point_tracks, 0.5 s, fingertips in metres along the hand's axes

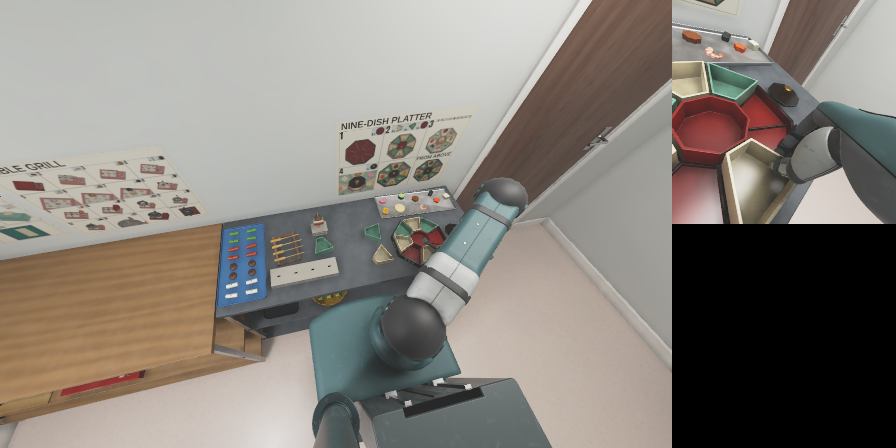R 467 132 1044, -11 39 91, 85 -45 29, 0, tips 14 40 124, 19 51 125, 5 53 125. Base. Camera 985, 0 -56 -83
0: (450.1, 243.3, 0.935)
1: (433.7, 252.3, 1.042)
2: (436.8, 250.3, 1.047)
3 thumb: (0.014, 0.040, 0.124)
4 index: (0.019, 0.051, 0.125)
5 middle: (0.005, 0.053, 0.125)
base: (0.000, 0.000, 0.000)

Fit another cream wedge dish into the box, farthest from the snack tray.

0: (449.2, 244.5, 0.944)
1: (432.9, 253.5, 1.050)
2: (435.9, 251.5, 1.056)
3 thumb: (0.019, 0.066, 0.111)
4 index: (0.019, 0.034, 0.116)
5 middle: (0.005, 0.045, 0.121)
